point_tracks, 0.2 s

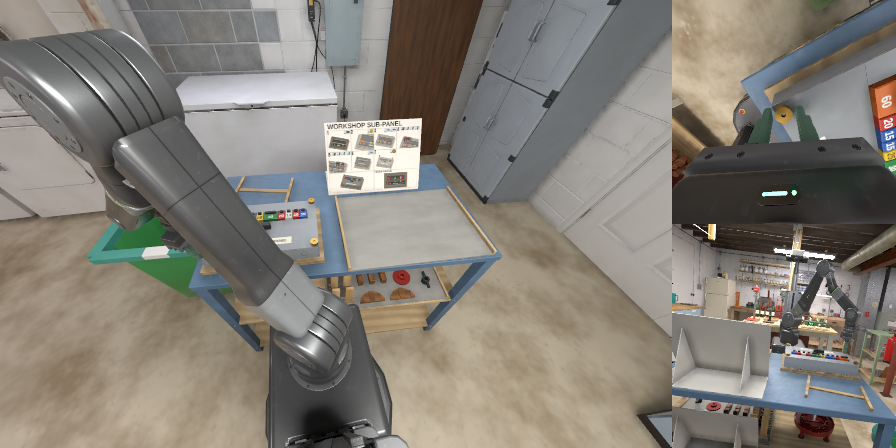R -420 83 697, 1 68 74, 26 -71 65, 33. Camera 667, 0 -67 -74
0: (180.3, 223.8, 0.609)
1: (194.4, 256.7, 0.680)
2: (205.5, 243.2, 0.715)

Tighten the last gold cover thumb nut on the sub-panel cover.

0: (180.2, 224.1, 0.609)
1: (193.9, 257.9, 0.678)
2: (206.0, 242.7, 0.717)
